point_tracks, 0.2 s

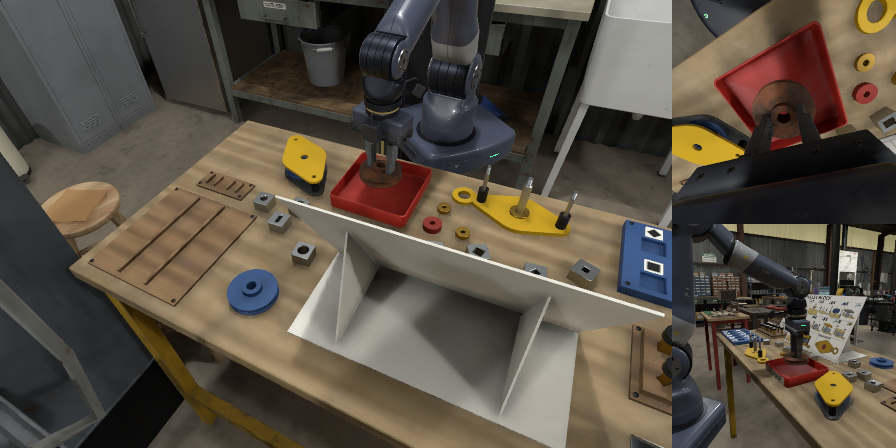R 93 -125 866, 5 71 70, 79 40 -46, 35. Camera 607, -6 -71 -70
0: (381.5, 110.5, 0.781)
1: (369.0, 158.1, 0.879)
2: (391.3, 167.0, 0.853)

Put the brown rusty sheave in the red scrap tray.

0: (381.4, 110.0, 0.780)
1: (375.9, 160.5, 0.869)
2: (384.0, 163.7, 0.860)
